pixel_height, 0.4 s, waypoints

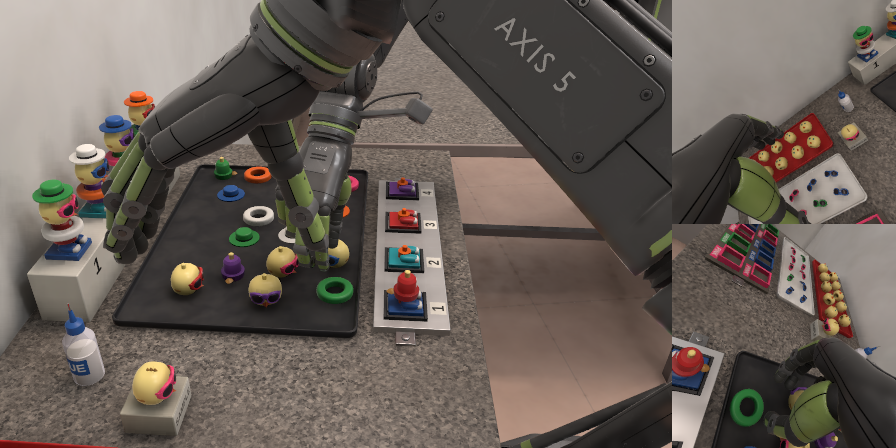R -16 453 652, -1 100 0, -37 -1 -93, 33, tips 15 22 125, 24 70 126, 6 71 125, -10 41 64, -22 40 58. L -74 229 351, 0 100 0, 100 0 -8, 96, tips 15 12 123, 21 -106 124, 4 -106 125, -13 -107 122, -28 -104 102. Base. Camera 530, 0 54 84, 100 0 0

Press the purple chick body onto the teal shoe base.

R228238068500484498499t500500500i500500500r500499502l501499501 L226229302 B500500500
